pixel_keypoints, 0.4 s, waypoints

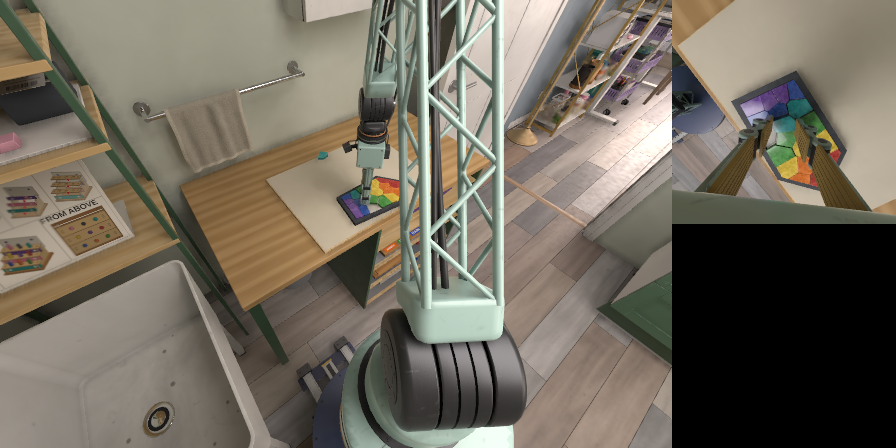R 107 -111 1019, 0 64 77, 9 -77 63, 44. Base. Camera 784, 0 -63 -77

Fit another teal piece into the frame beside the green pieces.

R530416507528463511528448502 B500500500
